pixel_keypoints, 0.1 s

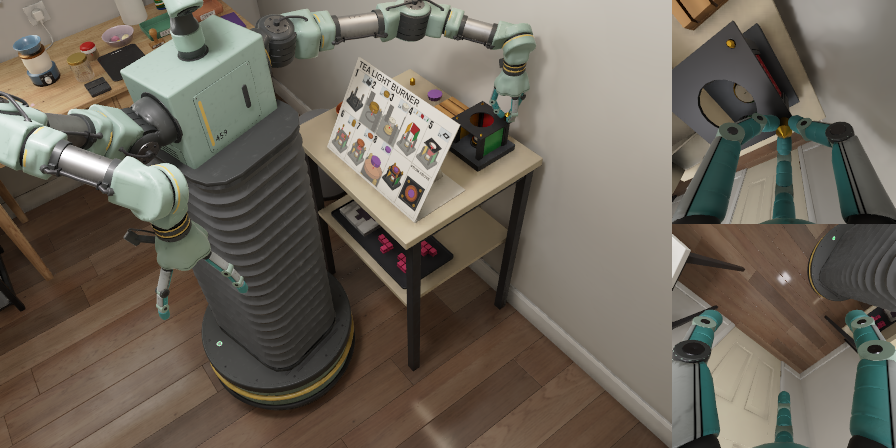R -248 106 1066, 10 65 75, 65 -61 45, 142, tips 0 -82 147, 71 41 147, -71 41 147. L 492 -314 1679, 11 66 75, 82 -49 31, 14, tips 0 14 146, 12 -7 146, -14 -8 146. Base. Camera 1235, -10 -65 -75

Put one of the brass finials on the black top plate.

R344523500329630500396543500 L674284500675332501664341499t500502500i501499500m498499500 B500500500
